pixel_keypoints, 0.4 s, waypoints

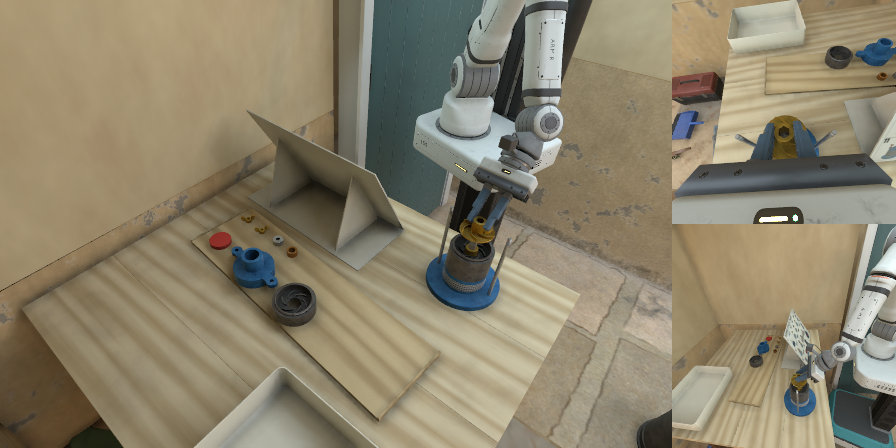R 296 -7 872, -49 87 9, -72 -46 51, 26. Base. Camera 778, 0 -74 -67

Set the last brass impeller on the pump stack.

R669437528643515535634508520 B500500500
